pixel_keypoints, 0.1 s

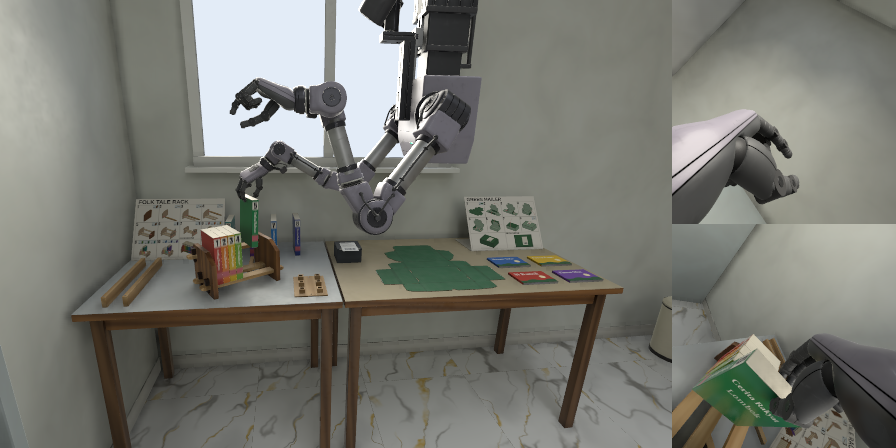R -345 -102 1411, -24 87 44, -80 8 -59, 21, tips 15 28 124, 22 64 125, 5 64 126, -12 42 56, -28 40 51. L -231 -258 855, -78 62 1, 62 77 15, 12, tips 15 -27 124, 22 -65 126, 5 -43 74, -11 -40 66, -27 -38 59. Base. Camera 1438, 2 -96 -28

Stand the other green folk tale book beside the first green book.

R412434499409476493404475498t504531487i499484494m500483493r500500500l500500500 L442291500409348501398328500i500500501m500500500r500500499l500500499 B500500500
